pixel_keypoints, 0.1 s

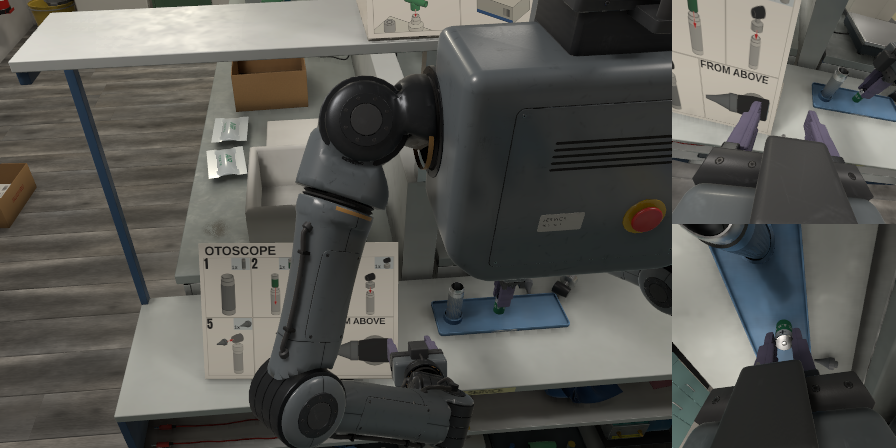R 392 172 1401, 2 78 63, -7 -63 77, 24. L 146 242 1180, -6 -22 97, 100 -7 5, 63. Base. Camera 1077, -2 -78 -63

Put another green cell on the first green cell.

R672549498665610505663600492 L584722500
